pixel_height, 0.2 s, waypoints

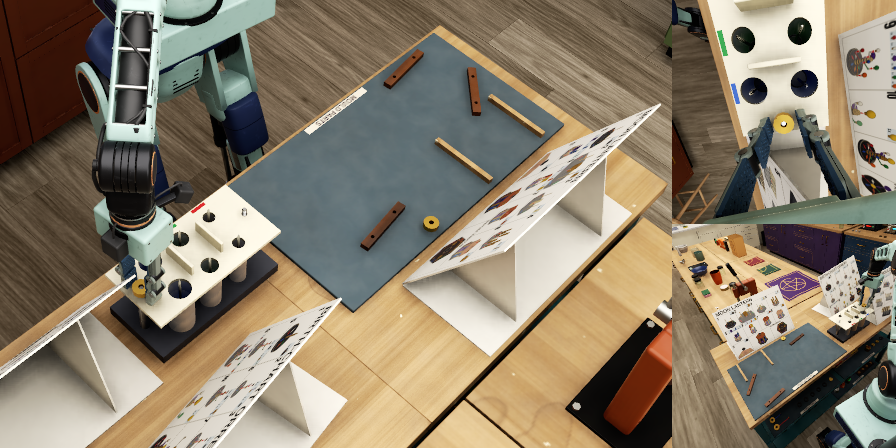R -171 1397 879, 0 100 0, 81 0 -59, 36. Base. Camera 1539, 7 81 58, 100 -9 0

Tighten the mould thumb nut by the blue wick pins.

R140282143500471500501 B500500500
